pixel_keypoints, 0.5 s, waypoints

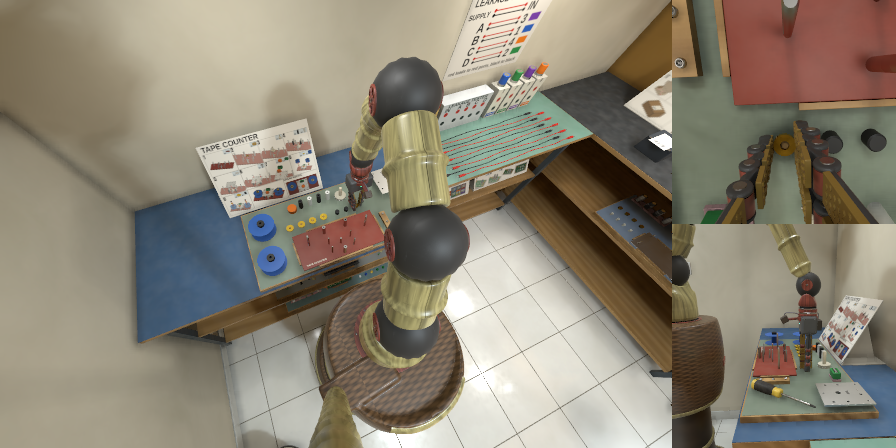R 85 -86 1055, 0 49 87, -93 33 -18, 19. Camera 1725, 0 -49 -87

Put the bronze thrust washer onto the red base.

R521436472522463474516465476
